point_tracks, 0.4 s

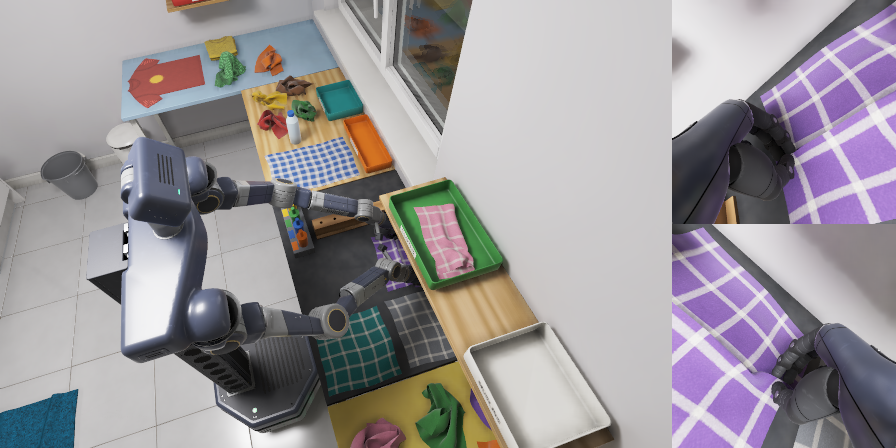R 285 212 1444, 7 55 83, 93 -34 15, 3, tips 16 41 121, 23 58 124, 6 60 123, -10 40 60, -21 40 54. L 229 53 1558, 7 56 82, -97 23 -8, 0, tips 17 -45 118, 22 -58 122, 5 -59 121, -9 -40 63, -21 -39 57. Base. Camera 1338, -6 -56 -82
0: (413.5, 264.5, 1.344)
1: (407.7, 280.3, 1.442)
2: (413.1, 278.1, 1.445)
3: (0.016, 0.041, 0.121)
4: (0.023, 0.058, 0.124)
5: (0.006, 0.060, 0.123)
6: (-0.010, 0.040, 0.060)
7: (-0.021, 0.040, 0.054)
10: (392.8, 219.3, 1.459)
11: (388.8, 236.7, 1.557)
12: (393.5, 235.5, 1.558)
13: (0.017, -0.045, 0.118)
14: (0.022, -0.058, 0.122)
15: (0.005, -0.059, 0.121)
16: (-0.009, -0.040, 0.063)
17: (-0.021, -0.039, 0.057)
base: (0.000, 0.000, 0.000)

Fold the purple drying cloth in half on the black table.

0: (413.3, 264.9, 1.345)
1: (405.5, 281.4, 1.441)
2: (414.8, 277.7, 1.447)
3: (0.015, 0.031, 0.124)
4: (0.024, 0.062, 0.125)
5: (0.006, 0.062, 0.125)
6: (-0.010, 0.041, 0.065)
7: (-0.021, 0.039, 0.059)
10: (392.8, 219.3, 1.458)
11: (388.8, 236.6, 1.557)
12: (393.5, 235.5, 1.558)
13: (0.017, -0.053, 0.116)
14: (0.021, -0.049, 0.120)
15: (0.006, -0.052, 0.120)
16: (-0.010, -0.040, 0.059)
17: (-0.021, -0.040, 0.053)
